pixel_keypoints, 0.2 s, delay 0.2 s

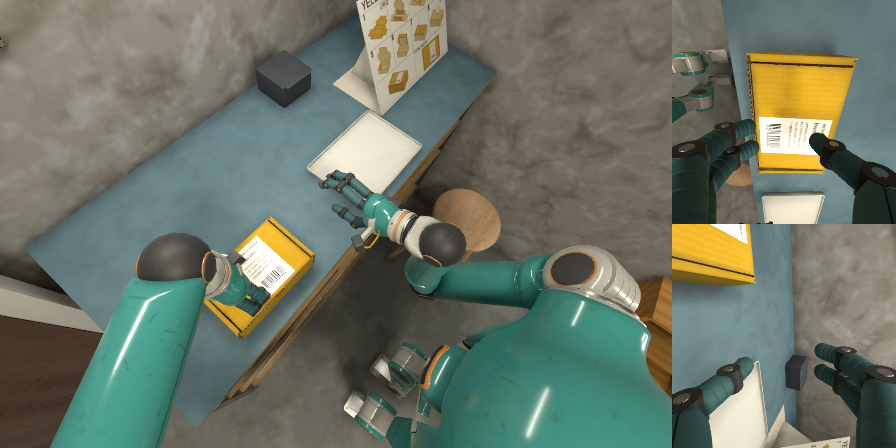R -4 -56 626, -75 -38 54, -22 -63 -75, 60, tips 0 -39 145, 12 38 147, -12 38 147. L -166 105 551, 0 26 97, -75 -64 17, 50, tips 0 34 146, 12 -35 147, -12 -32 147. Base. Camera 1552, 11 -42 -90

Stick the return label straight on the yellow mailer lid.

R546490500501477503492434496t500500500i500500500m500500500 L329607388360590416386630410t500500500i500502500m500500500
